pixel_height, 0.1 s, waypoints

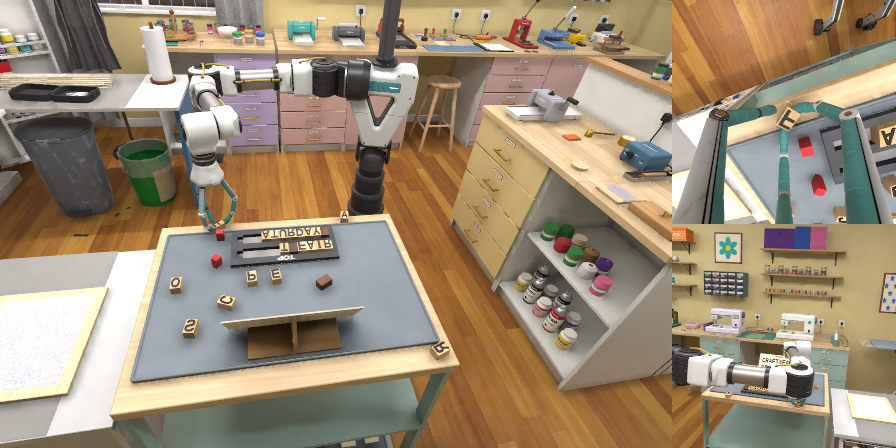R -312 698 842, 0 100 0, 77 0 -64, 37, tips 0 -20 200, 23 13 200, -25 14 199. Base. Camera 721, 4 63 78, 100 -6 0

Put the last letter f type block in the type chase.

R216221021500500500495t500508500i499500500m500500501 B500501500
